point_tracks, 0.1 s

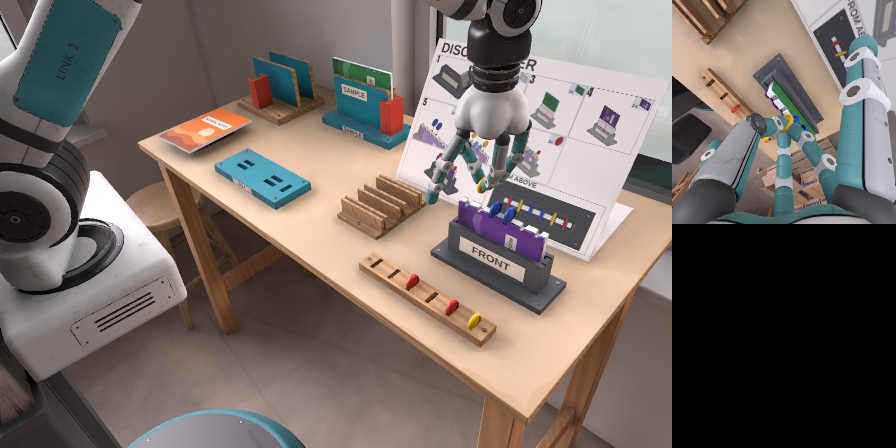R 228 -71 743, 10 79 61, 67 40 -62, 2, tips 0 -8 146, 100 -32 140, 6 8 147, -6 8 147, -90 -29 144. Camera 1395, -10 -78 -61
0: (491.5, 103.3, 0.669)
1: (477.6, 174.2, 0.750)
2: (490.2, 179.1, 0.736)
3: (0.000, -0.008, 0.146)
4: (0.100, -0.032, 0.140)
5: (0.006, 0.008, 0.147)
6: (-0.006, 0.008, 0.147)
7: (-0.090, -0.029, 0.144)

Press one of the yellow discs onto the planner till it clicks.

0: (489.9, 107.7, 0.674)
1: (475.0, 177.1, 0.757)
2: (492.1, 183.7, 0.737)
3: (0.000, 0.015, 0.129)
5: (-0.007, -0.010, 0.131)
6: (0.007, -0.010, 0.131)
7: (-0.090, -0.029, 0.145)
